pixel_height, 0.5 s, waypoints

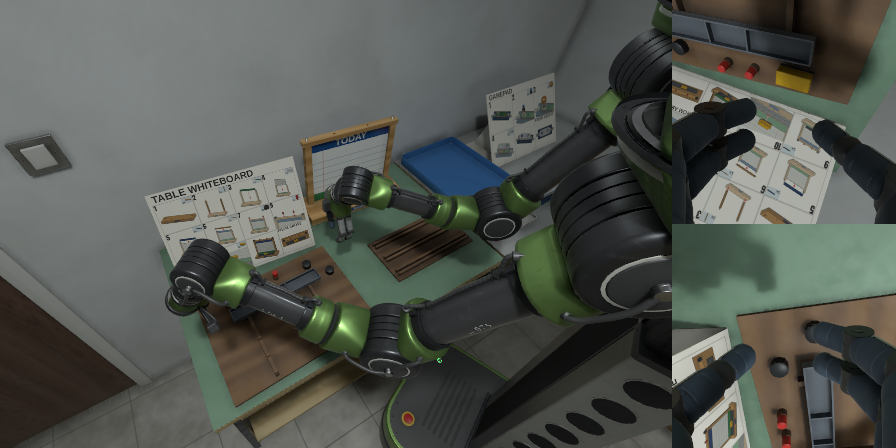R 9 733 656, -3 100 0, 49 1 -87, 38, tips 0 -28 145, 12 27 147, -12 27 147. L -267 670 396, 3 87 48, -83 29 -47, 37, tips 0 28 145, 12 -27 146, -12 -27 146. Base. Camera 874, 1 73 68, 100 -1 0

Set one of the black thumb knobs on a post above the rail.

R328256079500498497499t500500500i500500499m500500500 L214296204t500500500i500500500m500500500 B500500500
